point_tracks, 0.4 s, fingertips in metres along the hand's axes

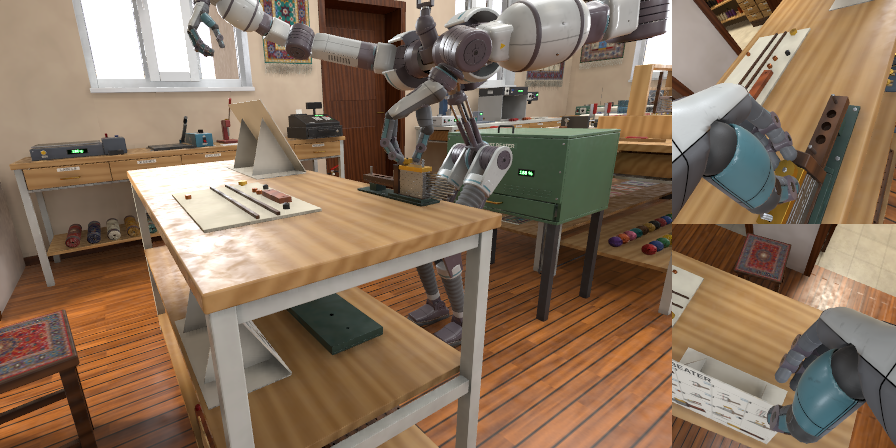R -473 -694 1472, 58 76 27, -71 64 -28, 30, tips 21 33 153, 30 83 154, 6 83 154. L 172 -165 898, 6 95 32, 98 1 -20, 17, tips 22 -39 153, 34 -77 155, 9 -77 154. Camera 1034, -4 -96 -29
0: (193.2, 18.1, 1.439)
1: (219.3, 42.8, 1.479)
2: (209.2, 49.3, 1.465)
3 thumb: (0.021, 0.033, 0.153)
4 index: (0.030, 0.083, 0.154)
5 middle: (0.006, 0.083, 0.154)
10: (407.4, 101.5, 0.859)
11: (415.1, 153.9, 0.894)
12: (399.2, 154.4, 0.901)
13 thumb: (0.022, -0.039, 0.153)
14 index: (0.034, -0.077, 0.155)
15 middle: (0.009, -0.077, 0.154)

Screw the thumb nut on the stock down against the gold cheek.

0: (193.2, 18.2, 1.440)
1: (219.3, 42.9, 1.479)
2: (209.2, 49.3, 1.465)
10: (405.6, 101.6, 0.860)
11: (410.5, 154.4, 0.888)
12: (403.2, 153.9, 0.905)
13 thumb: (0.022, -0.048, 0.151)
14 index: (0.033, -0.071, 0.153)
15 middle: (0.009, -0.073, 0.152)
